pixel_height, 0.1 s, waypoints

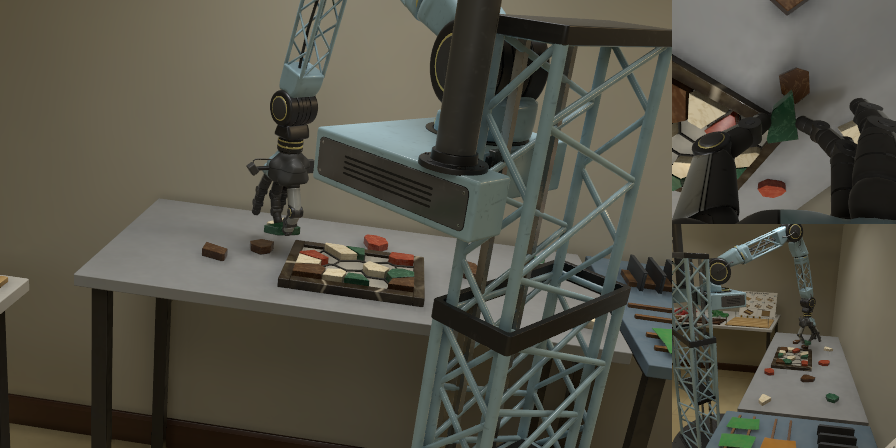R -63 601 1721, -1 100 4, -45 -4 89, 32, tips 0 -30 176, 30 95 177, 0 26 178, -30 95 177. Base. Camera 681, 3 33 94, 99 -11 0

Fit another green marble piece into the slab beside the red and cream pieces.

R307228073499420499486t500508498i500500500m500489497r500500500 B500500500
